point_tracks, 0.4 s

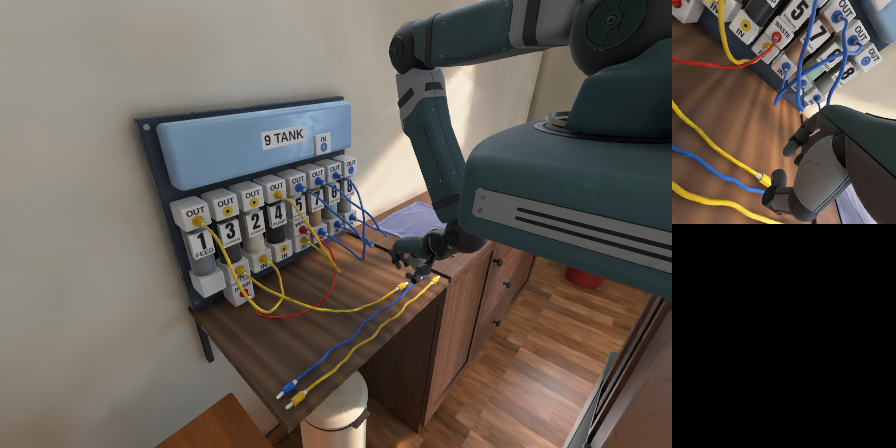R 168 124 776, -2 79 61, -51 -53 68, 11, tips 17 29 106, 17 65 107, 6 44 74. Camera 550, -2 -89 -45
0: (410.5, 235.8, 0.702)
1: (406.6, 276.9, 0.765)
2: (398.6, 268.9, 0.786)
3: (0.017, 0.029, 0.106)
4: (0.017, 0.065, 0.107)
5: (0.006, 0.044, 0.074)

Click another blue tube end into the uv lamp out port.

0: (420.2, 240.6, 0.774)
1: (429.6, 271.5, 0.844)
2: (420.4, 266.0, 0.865)
5: (0.006, 0.043, 0.074)
